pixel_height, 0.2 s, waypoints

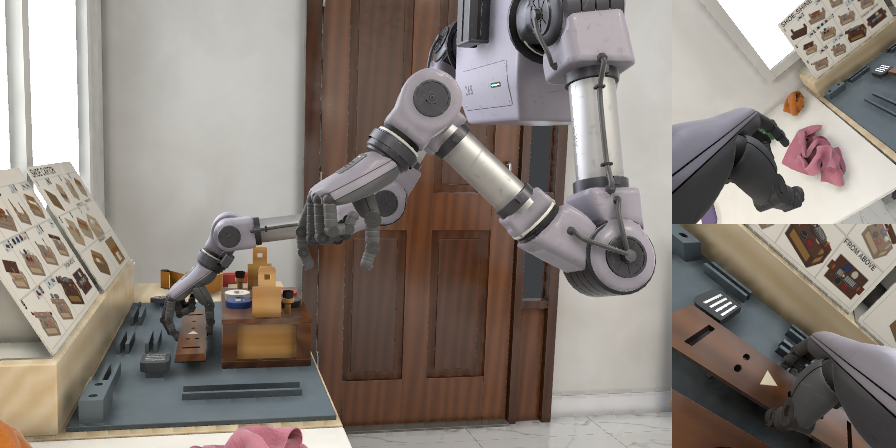R -290 392 1379, 14 99 2, -98 14 -16, 48, tips 14 13 124, 23 76 125, 5 76 125, -11 40 61, -27 38 55. L 5 144 841, 0 100 0, 99 0 16, 38, tips 15 -10 124, 24 -82 125, 5 -44 74, -11 -40 66, -27 -38 59. Base. Camera 438, 0 12 99, 100 -2 0

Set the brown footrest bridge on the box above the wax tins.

R190310088500500500485t504537490i498482496m500481494r500501497l500500499 L336259294500500500501t499500500i500500500m500500500r500500499l500500500
